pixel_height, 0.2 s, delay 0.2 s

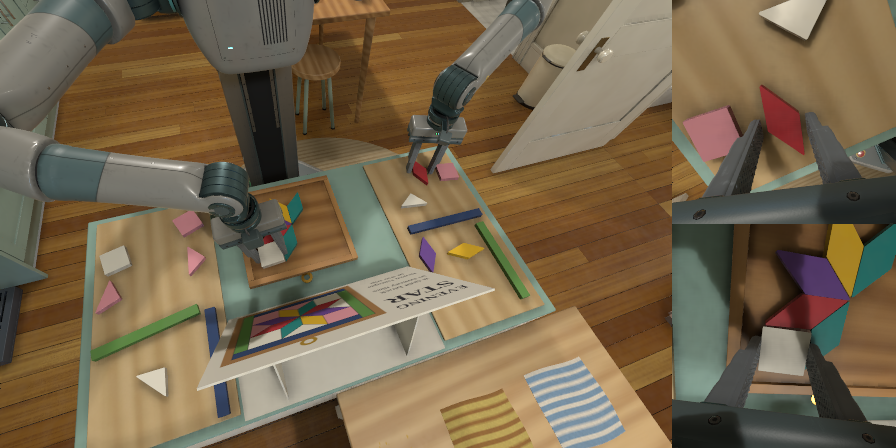R -116 669 312, 15 99 5, 94 -16 30, 52. L 273 678 588, 0 100 0, -100 0 1, 50. Base. Camera 701, 5 86 51, 100 -5 0

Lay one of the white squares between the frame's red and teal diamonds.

R269252030500500499515 L419167021500500500460 B500500500
